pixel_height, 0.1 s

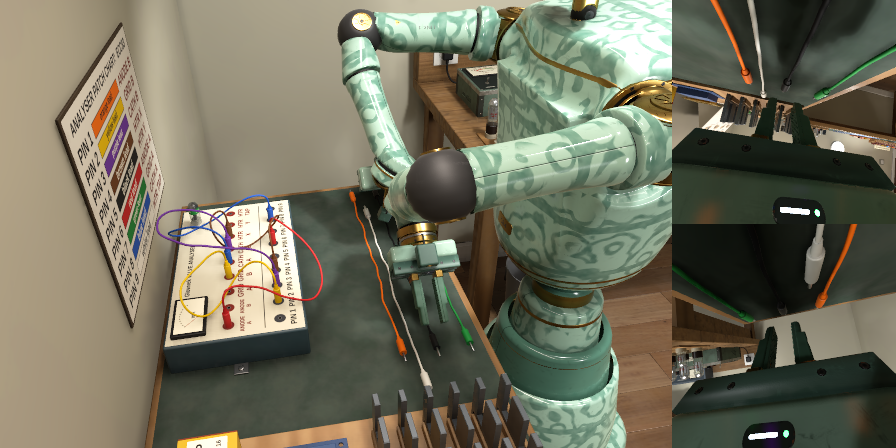R 60 653 1112, -11 61 78, -99 1 -15, 21. L 124 654 673, 11 62 -77, 99 0 15, 21. Base. Camera 699, -3 56 82, 100 6 0

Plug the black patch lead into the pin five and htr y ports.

R376188027500501500500 L432326028 B500500500
